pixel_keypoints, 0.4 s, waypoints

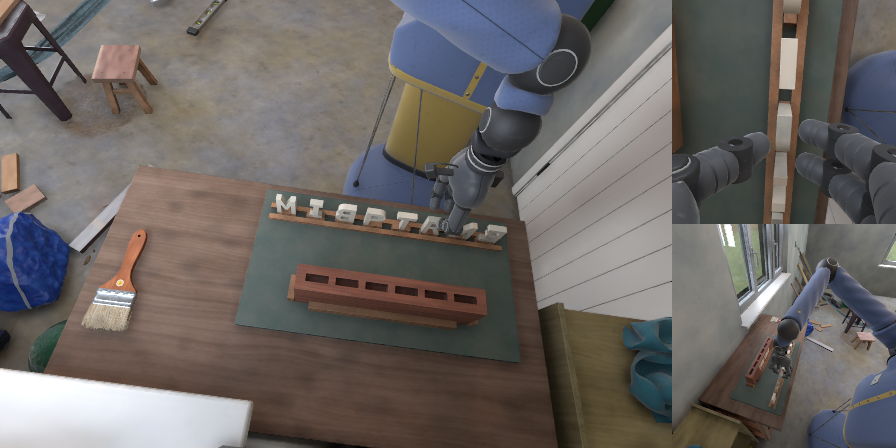R 224 -22 734, -9 45 89, 11 -88 46, 22, tips 0 -23 176, 15 21 178, -15 21 178. Base. Camera 736, 8 -45 -89

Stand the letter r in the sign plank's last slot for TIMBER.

R622447536601502533600481528t500504500i500496500m500496500 B500500500
